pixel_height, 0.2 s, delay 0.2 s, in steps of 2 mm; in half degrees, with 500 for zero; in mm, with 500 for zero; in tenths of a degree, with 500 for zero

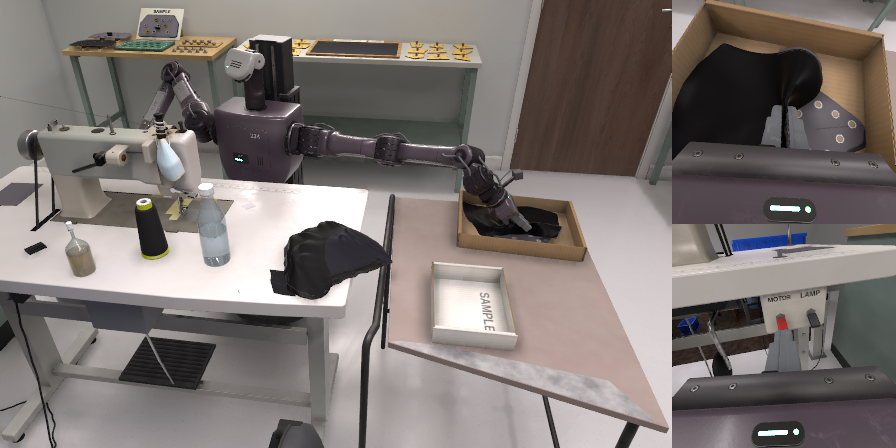R -868 841 1620, -31 14 -94, -95 0 31, 0. L 547 800 1239, 74 66 -7, -9 0 -100, 6. Base. Camera 1528, 0 54 84, 100 0 0

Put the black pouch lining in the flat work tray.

R094177344500500500501 L525225364500500500539 B500500500
